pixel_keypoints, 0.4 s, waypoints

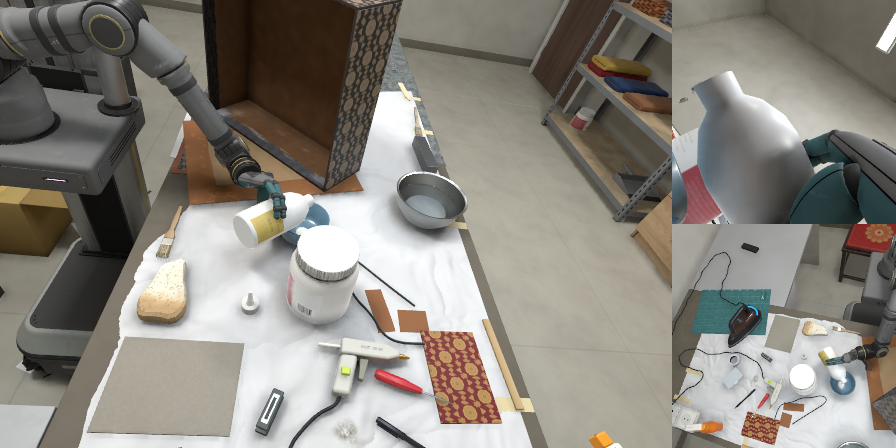R -128 -10 770, 20 96 -17, 56 -26 -79, 65, tips 14 1 105, 18 78 105, 3 79 105. Camera 651, 16 -70 -70

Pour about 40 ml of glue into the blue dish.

R426405502427496489444481507t502542492i499472498m500486499
